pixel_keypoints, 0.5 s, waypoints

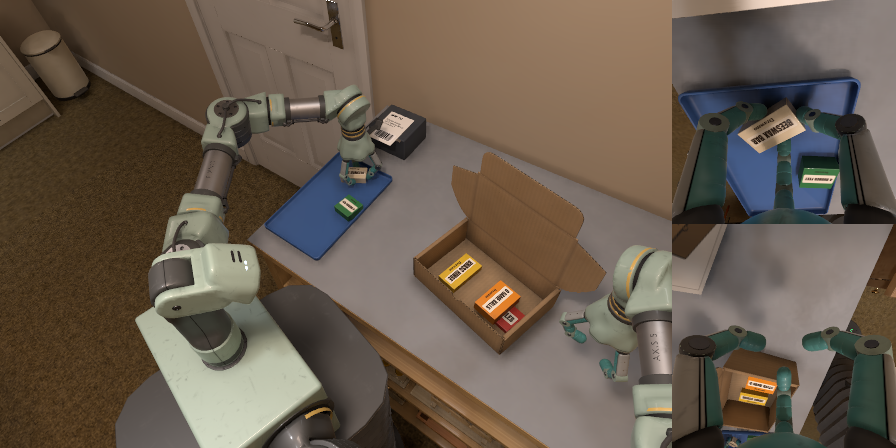R 454 215 824, 14 60 79, -88 44 -18, 44, tips 0 -30 132, 26 15 133, -26 15 133. L 65 -135 1300, 14 60 79, 96 12 -26, 39, tips 0 24 146, 27 -15 146, -24 -14 146. Base. Camera 978, -14 -60 -79

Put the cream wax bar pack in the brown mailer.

R783637500775669501744698499t500500501i500500500m500500500 L517363480529414483513412480t500491497i485508495m513506495 B500500500
